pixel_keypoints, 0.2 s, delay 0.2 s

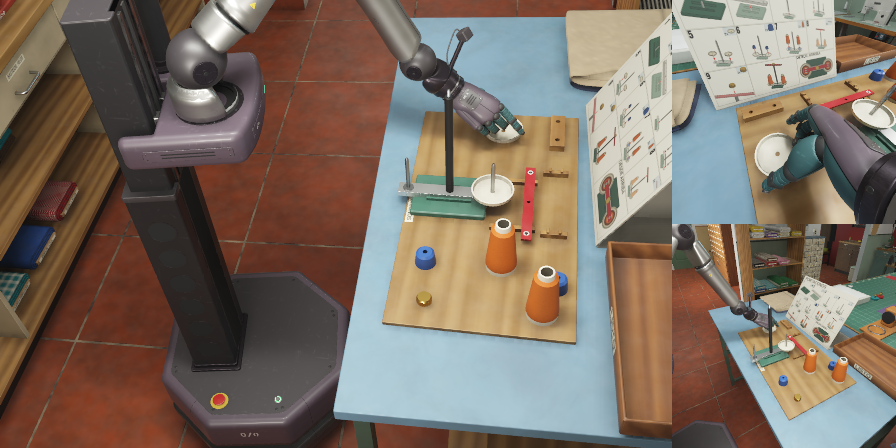R 356 -228 1718, 54 26 80, 61 53 -59, 69, tips 15 -10 124, 15 103 124, 6 43 74, -10 40 66, -21 39 59. Base. Camera 1186, -11 -68 -73

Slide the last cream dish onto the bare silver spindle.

R643324514t500500500i500501500m500500500r500500500l500500500
